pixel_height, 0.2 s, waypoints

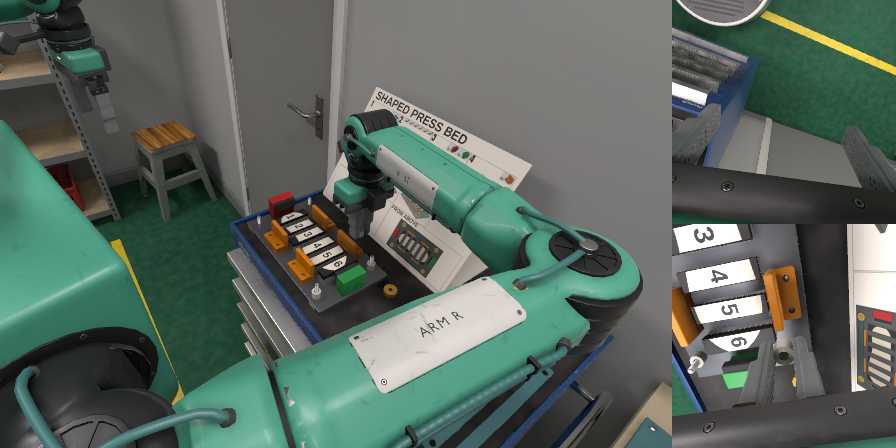R 71 492 571, 0 100 -2, 82 1 58, 17. L -428 318 666, 0 100 0, -73 0 69, 110. Base. Camera 593, 3 64 76, 100 -5 0

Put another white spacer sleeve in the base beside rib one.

R344214101500499500492 L097115275500500500500 B500500500
